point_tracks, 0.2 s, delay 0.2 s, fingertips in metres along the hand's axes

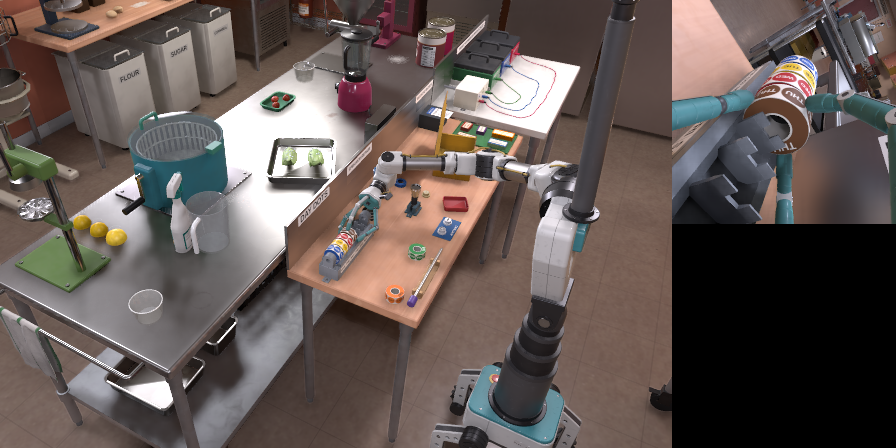R 46 31 1925, -47 72 -50, -81 -58 -6, 55, tips 0 -36 199, 23 14 199, -34 20 199. Base. Camera 1318, 1 -78 -63
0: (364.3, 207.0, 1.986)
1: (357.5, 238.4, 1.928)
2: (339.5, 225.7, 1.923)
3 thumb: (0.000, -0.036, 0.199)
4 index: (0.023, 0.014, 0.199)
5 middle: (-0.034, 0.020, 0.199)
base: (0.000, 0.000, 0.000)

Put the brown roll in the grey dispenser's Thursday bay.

0: (364.3, 207.1, 1.986)
1: (358.8, 239.4, 1.928)
2: (338.2, 224.8, 1.923)
3 thumb: (0.000, -0.043, 0.199)
4 index: (0.030, 0.018, 0.199)
5 middle: (-0.038, 0.023, 0.199)
